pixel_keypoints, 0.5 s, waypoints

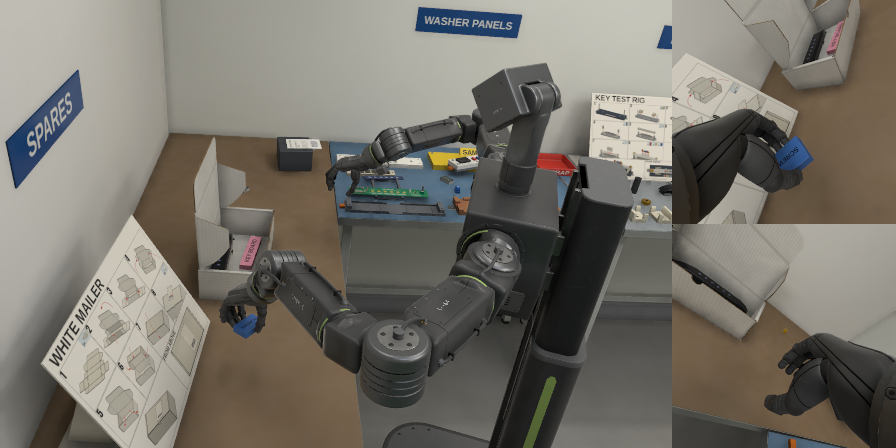R 11 -94 1672, -28 80 53, -93 -35 4, 38, tips 13 14 105, 18 65 106, 3 65 105, -10 65 102, -23 66 92. L -170 193 1207, -5 87 49, 78 34 -52, 30, tips 13 -17 104, 18 -59 105, 3 -59 105, -11 -58 102, -23 -72 92. Base. Camera 1709, 8 -86 -51

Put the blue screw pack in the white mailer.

R516390500512452500494443500t500500500i500501500m500500500r500500500l500501500 L427492622431568619422557614t500488498i500506499m500503499r500503500l500500500 B500500500
